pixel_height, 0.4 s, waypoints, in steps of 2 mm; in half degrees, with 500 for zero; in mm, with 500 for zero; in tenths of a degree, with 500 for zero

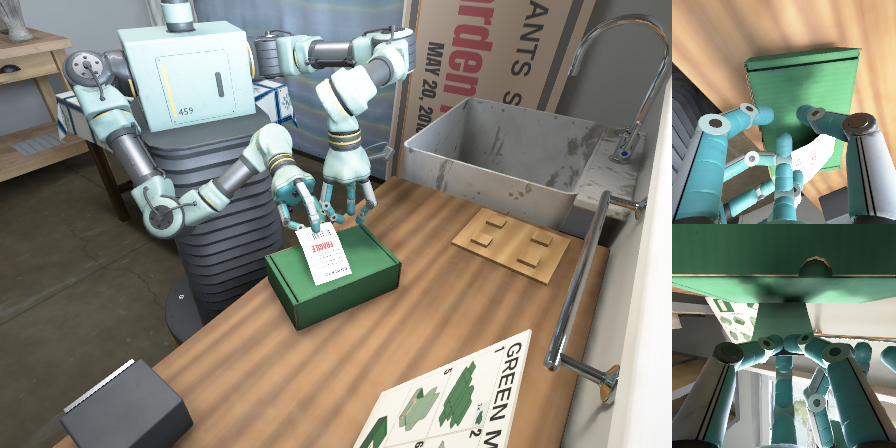R -44 459 597, 43 39 -82, 86 -46 24, 2, tips 0 -9 146, 8 4 146, -8 5 146. L 28 453 636, 8 99 -9, 79 -11 -60, 27, tips 0 23 145, 18 -10 145, -18 -10 145. Base. Camera 1362, 0 60 80, 100 0 0

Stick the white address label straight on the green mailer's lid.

R312239435500500500498t500502499i497499499m503497498 L361249446493547491491t500494498i493504498m507504498 B500500500
